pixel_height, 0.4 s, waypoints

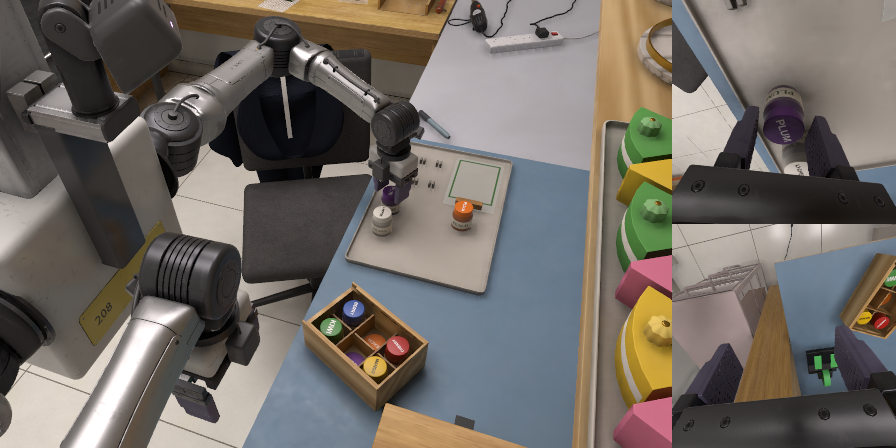R -147 574 335, 0 100 0, 34 0 94, 94. L 100 812 911, 0 100 -1, 69 -1 -73, 49. Camera 877, -2 71 70, 100 3 0

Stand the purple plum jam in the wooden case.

R223369303 L391188065500500500477
